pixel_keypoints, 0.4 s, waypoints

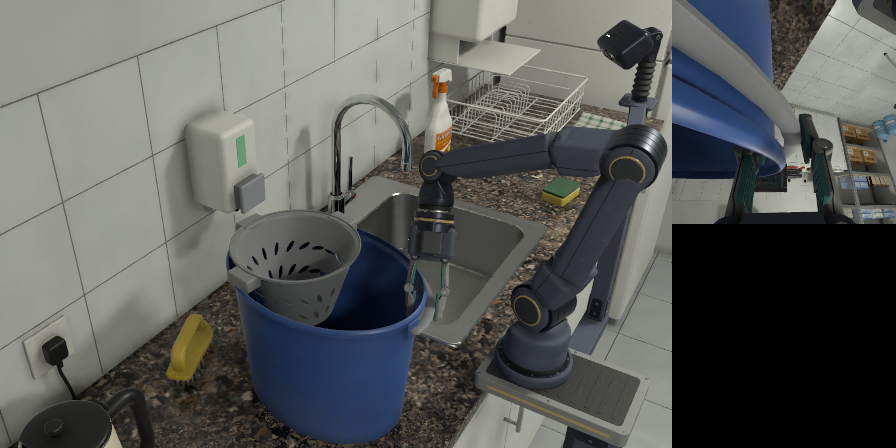R 141 137 1167, -10 99 2, 99 10 -12, 31. Camera 1877, -1 -85 -53

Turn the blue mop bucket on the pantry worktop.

R590488540588595537601594545
